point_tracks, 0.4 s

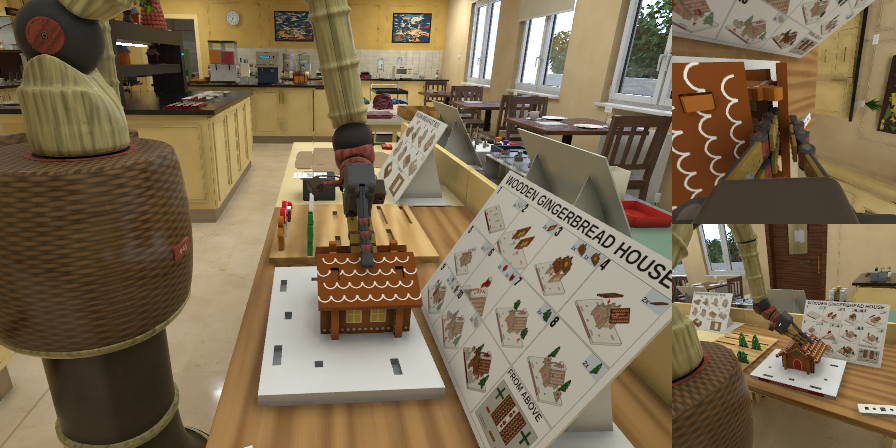R 49 60 706, 5 82 -57, 5 -57 -82, 11. Base. Camera 445, 1 -94 -35
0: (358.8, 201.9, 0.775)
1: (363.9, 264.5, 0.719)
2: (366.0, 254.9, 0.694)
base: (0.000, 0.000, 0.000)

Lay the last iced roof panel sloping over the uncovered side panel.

0: (358.8, 201.6, 0.774)
1: (364.0, 264.2, 0.719)
2: (365.4, 258.6, 0.702)
